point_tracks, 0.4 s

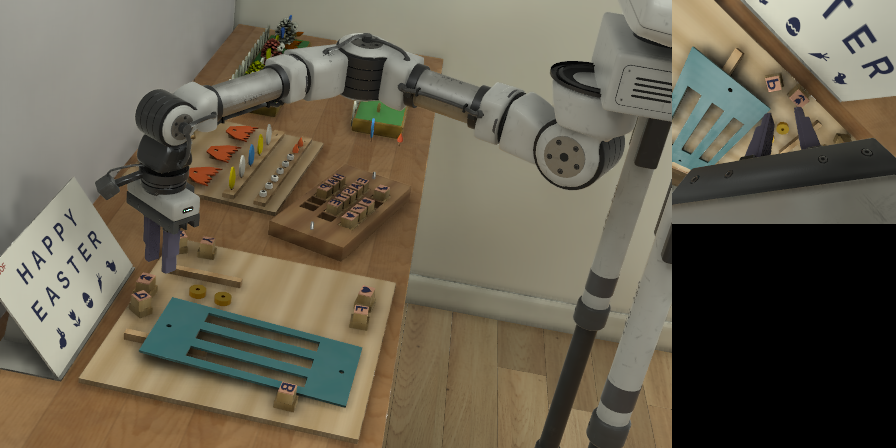R -258 50 1460, -12 87 48, -71 -41 57, 30. Base. Camera 1661, 13 -87 -48
0: (162.5, 184.5, 1.402)
1: (170.0, 264.4, 1.446)
2: (149.4, 249.7, 1.474)
base: (0.000, 0.000, 0.000)

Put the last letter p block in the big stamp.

0: (144.0, 202.1, 1.379)
1: (151.1, 282.8, 1.423)
2: (131.1, 267.2, 1.451)
